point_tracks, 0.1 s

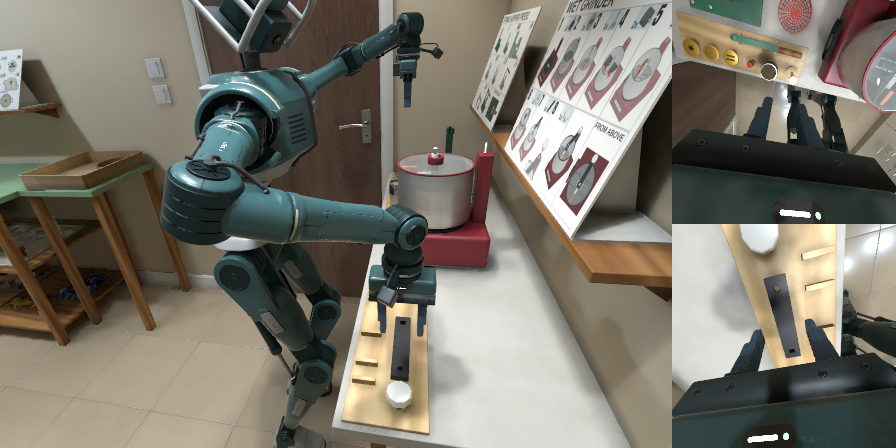R 122 190 652, 7 89 45, -98 -3 21, 56. L 221 -377 1085, 6 88 46, -20 46 -86, 32. Base. Camera 551, -7 -89 -45
0: (401.3, 272.0, 0.597)
1: (421.6, 327.3, 0.643)
2: (379.9, 323.7, 0.660)
10: (407.8, 58.5, 1.030)
11: (406.2, 102.6, 1.063)
12: (406.6, 99.9, 1.108)
base: (0.000, 0.000, 0.000)

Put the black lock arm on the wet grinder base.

0: (401.7, 273.8, 0.600)
1: (421.6, 328.9, 0.646)
2: (380.1, 325.0, 0.662)
